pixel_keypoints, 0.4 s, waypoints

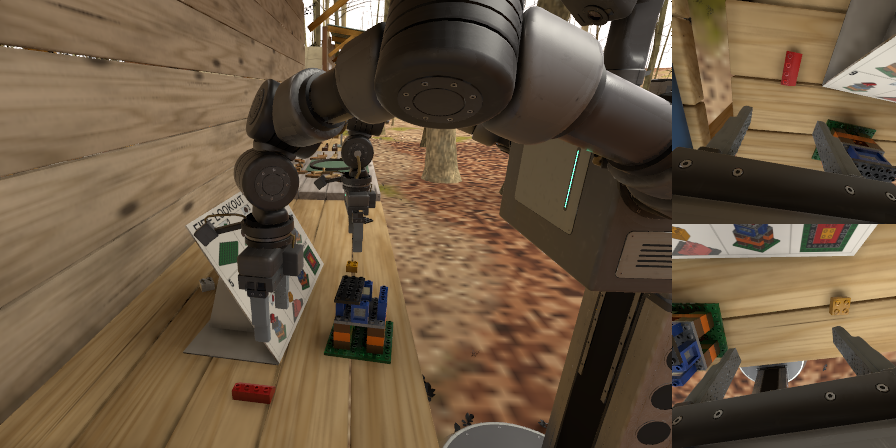R 46 32 890, -1 94 34, -5 -34 94, 110. L -94 136 544, -1 94 34, 18 -33 93, 73. Base. Camera 1237, 1 -94 -34

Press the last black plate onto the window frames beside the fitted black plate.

R522433658528509660514484644 L432524500 B500500500
